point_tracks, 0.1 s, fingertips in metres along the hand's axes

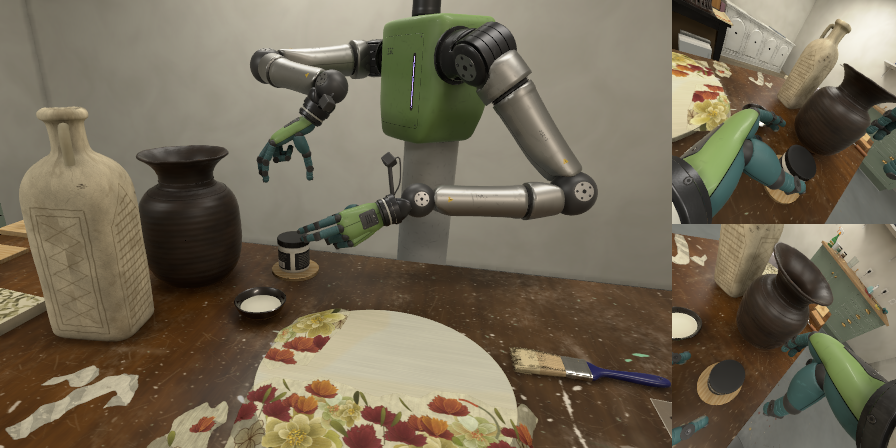R -112 -112 984, 0 94 35, -99 3 -10, 86, tips 15 -4 124, 24 97 125, 7 97 125, -10 40 66, -21 39 60. L -38 5 925, -80 20 57, 51 -30 81, 92, tips 15 6 124, 23 -101 125, 6 -100 125, -10 -40 66, -21 -39 59. Camera 452, 1 -94 -35
0: (284.6, 121.8, 0.943)
1: (309.4, 174.1, 0.990)
2: (263.6, 175.1, 0.979)
3 thumb: (0.015, -0.004, 0.124)
4 index: (0.024, 0.097, 0.125)
5 middle: (0.007, 0.097, 0.125)
6 ring: (-0.010, 0.040, 0.066)
7 little: (-0.021, 0.039, 0.060)
10: (363.3, 213.9, 0.856)
11: (330.7, 217.9, 0.970)
12: (302.8, 233.6, 0.880)
13 thumb: (0.015, 0.006, 0.124)
14 index: (0.023, -0.101, 0.125)
15 middle: (0.006, -0.100, 0.125)
16 ring: (-0.010, -0.040, 0.066)
17 little: (-0.021, -0.039, 0.059)

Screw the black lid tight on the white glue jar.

done
